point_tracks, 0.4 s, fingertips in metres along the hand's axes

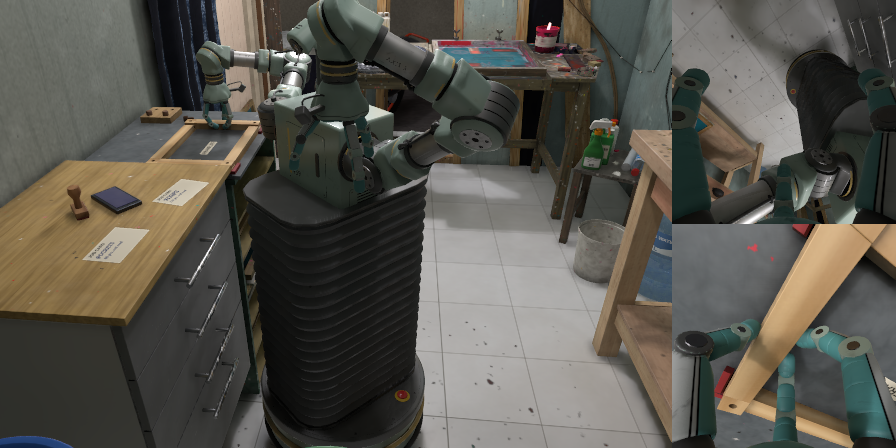R -400 -349 1894, 3 83 55, -12 55 -83, 32, tips 0 -33 146, 15 12 144, -15 12 144. L 8 -102 938, 2 86 50, -99 -6 15, 142, tips 0 82 147, 71 -41 147, -71 -41 147. Base. Camera 1599, -2 -86 -51
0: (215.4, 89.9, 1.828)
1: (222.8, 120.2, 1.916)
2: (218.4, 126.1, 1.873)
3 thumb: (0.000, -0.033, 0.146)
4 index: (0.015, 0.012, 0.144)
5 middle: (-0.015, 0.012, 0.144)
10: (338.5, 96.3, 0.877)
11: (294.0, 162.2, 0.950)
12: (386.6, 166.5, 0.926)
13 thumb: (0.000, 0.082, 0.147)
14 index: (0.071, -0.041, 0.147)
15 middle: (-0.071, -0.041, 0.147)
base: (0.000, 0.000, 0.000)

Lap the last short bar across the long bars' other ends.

0: (216.3, 91.0, 1.841)
1: (222.3, 123.1, 1.916)
2: (219.1, 126.7, 1.884)
3 thumb: (0.000, -0.024, 0.144)
4 index: (0.013, 0.007, 0.143)
5 middle: (-0.012, 0.007, 0.142)
10: (338.4, 96.3, 0.877)
11: (294.0, 162.2, 0.950)
12: (386.6, 166.5, 0.926)
